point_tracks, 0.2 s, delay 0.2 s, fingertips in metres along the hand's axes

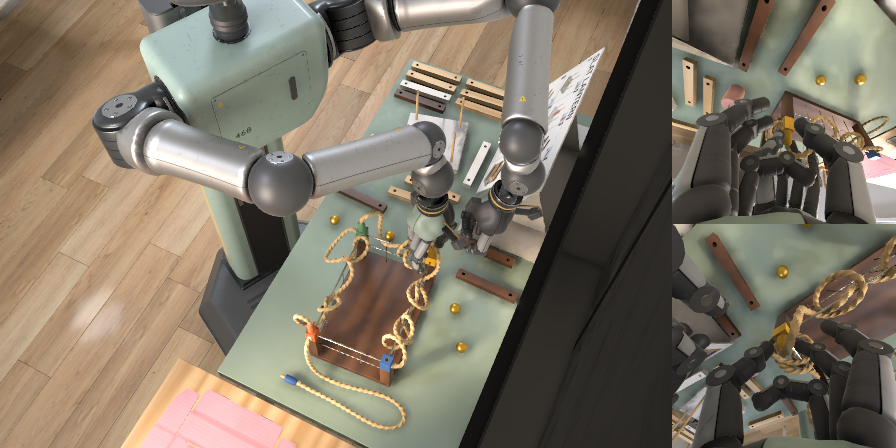R 197 48 1483, 10 57 81, -80 53 -27, 23, tips 0 -21 145, 23 49 147, 0 20 147, -23 -21 97. L 274 29 1463, -24 50 83, -5 85 -53, 23, tips 0 21 144, 23 -25 146, 0 -20 147, -23 22 97. Base. Camera 1442, -6 -52 -85
0: (431.2, 212.4, 1.385)
1: (438.7, 240.9, 1.488)
2: (422.8, 252.1, 1.477)
3 thumb: (0.000, -0.021, 0.145)
4 index: (0.023, 0.049, 0.147)
5 middle: (0.000, 0.020, 0.147)
6 ring: (-0.023, -0.021, 0.097)
10: (494.9, 206.6, 1.363)
11: (470.5, 246.6, 1.451)
12: (469.4, 228.4, 1.474)
13 thumb: (0.000, 0.021, 0.144)
14 index: (0.023, -0.025, 0.146)
15 middle: (0.000, -0.020, 0.147)
16 ring: (-0.023, 0.022, 0.097)
base: (0.000, 0.000, 0.000)

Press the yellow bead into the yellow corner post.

0: (430.9, 213.3, 1.387)
1: (438.5, 241.7, 1.490)
2: (422.5, 252.9, 1.479)
5 middle: (0.000, 0.019, 0.147)
6 ring: (-0.023, -0.021, 0.098)
10: (494.7, 206.5, 1.363)
11: (470.3, 246.5, 1.451)
12: (469.2, 228.3, 1.474)
14 index: (0.023, -0.024, 0.146)
16 ring: (-0.023, 0.022, 0.098)
